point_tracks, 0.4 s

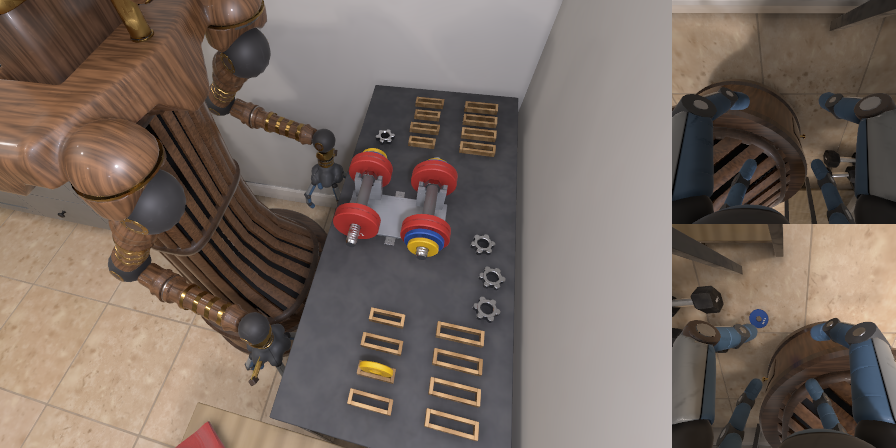R -189 427 1223, 10 54 84, -50 -70 51, 108, tips 0 -64 179, 63 0 178, 0 64 178, -64 0 179. L -27 -110 1532, 6 65 76, 87 -41 28, 136, tips 0 78 179, 77 0 179, 0 -78 179, -77 0 179. Base. Camera 1621, -9 -54 -84
0: (268.1, 344.0, 1.123)
1: (285.6, 371.7, 1.191)
2: (269.2, 337.2, 1.256)
3: (0.000, -0.064, 0.179)
4: (0.063, 0.000, 0.178)
5: (0.000, 0.064, 0.178)
6: (-0.064, 0.000, 0.179)
10: (326.3, 174.1, 1.440)
11: (344.8, 188.8, 1.554)
12: (311.5, 203.5, 1.509)
13: (0.000, 0.078, 0.179)
14: (0.077, 0.000, 0.179)
15: (0.000, -0.078, 0.179)
16: (-0.077, 0.000, 0.179)
base: (0.000, 0.000, 0.000)

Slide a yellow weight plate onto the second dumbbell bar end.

0: (284.7, 351.0, 1.178)
1: (300.5, 377.2, 1.246)
2: (284.0, 343.8, 1.311)
3: (0.000, -0.064, 0.178)
4: (0.063, 0.000, 0.179)
5: (0.000, 0.064, 0.179)
10: (326.3, 174.2, 1.441)
11: (344.8, 188.9, 1.554)
12: (311.6, 203.6, 1.510)
15: (0.000, -0.077, 0.179)
16: (-0.078, 0.000, 0.179)
